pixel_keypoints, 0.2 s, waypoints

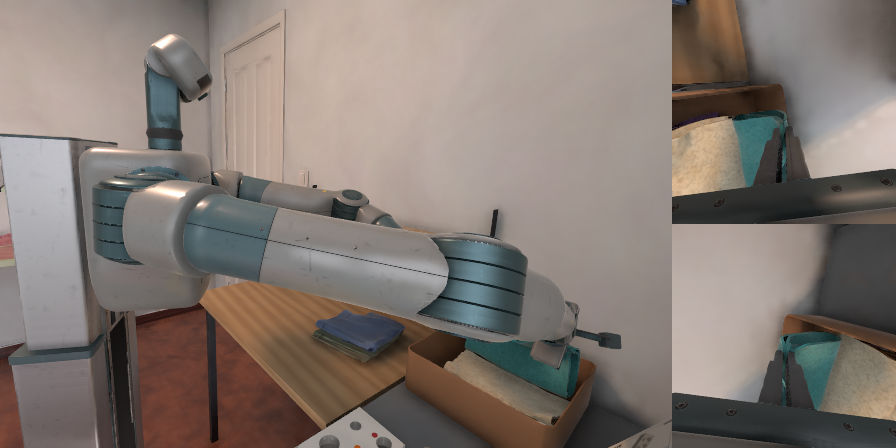R 516 278 749, 56 44 70, -45 87 -18, 6. L 394 248 892, 60 45 66, 45 -87 19, 7. Base. Camera 564, 4 -98 -19

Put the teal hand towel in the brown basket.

R713678494719688494714707490 L623626493639644492636653492 B500500500
